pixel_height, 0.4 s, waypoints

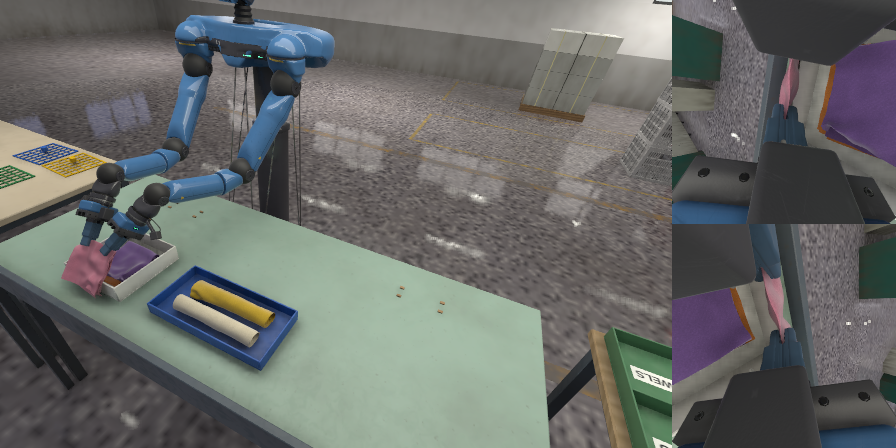R -717 691 787, -15 70 -70, -31 -70 -64, 4. L -640 692 754, -59 63 -51, 28 75 60, 3. Base. Camera 824, 5 58 81, 100 -8 0

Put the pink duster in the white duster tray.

R103242102506500498496 L122250100505500498497 B500500500
